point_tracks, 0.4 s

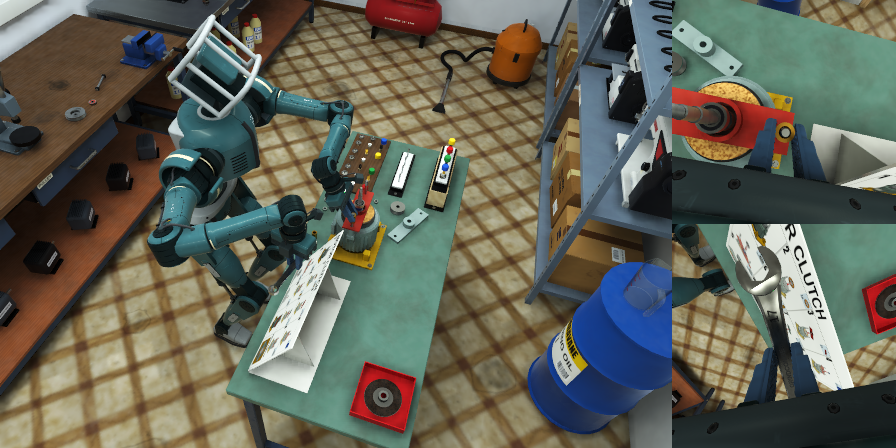R -112 104 1290, -4 65 76, 86 40 -30, 17. L 54 -28 1559, 43 69 58, -31 72 -62, 19. Base. Camera 2150, 4 -65 -76
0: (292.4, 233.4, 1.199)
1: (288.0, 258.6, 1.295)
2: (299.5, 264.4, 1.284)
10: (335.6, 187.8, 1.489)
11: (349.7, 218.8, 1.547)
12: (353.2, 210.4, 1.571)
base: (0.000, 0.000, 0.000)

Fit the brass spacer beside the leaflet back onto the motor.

0: (292.4, 233.2, 1.198)
1: (290.7, 259.7, 1.292)
2: (296.8, 262.9, 1.286)
10: (335.3, 193.1, 1.507)
11: (350.1, 221.5, 1.570)
12: (351.9, 217.2, 1.583)
